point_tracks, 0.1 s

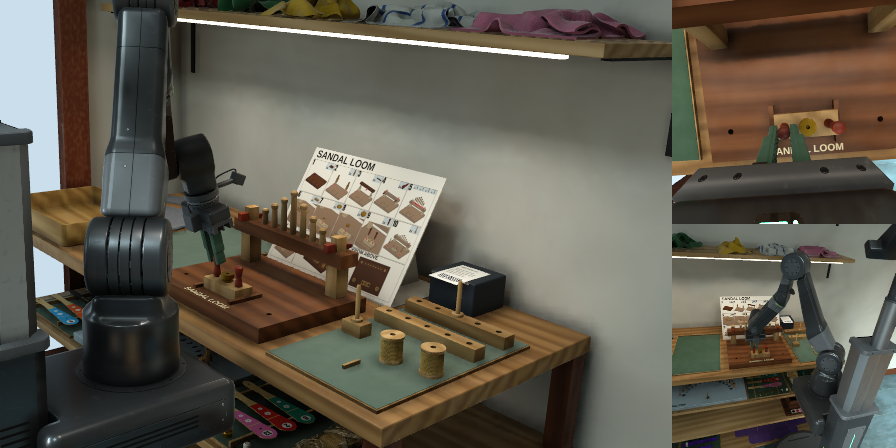R -247 67 1708, 14 89 42, 67 23 -70, 16. Base. Camera 626, 5 -96 -26
0: (202.9, 202.8, 1.657)
1: (210.3, 253.1, 1.720)
2: (220.3, 257.6, 1.695)
base: (0.000, 0.000, 0.000)

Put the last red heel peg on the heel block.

0: (203.1, 205.5, 1.658)
1: (212.6, 256.7, 1.716)
2: (218.2, 259.2, 1.702)
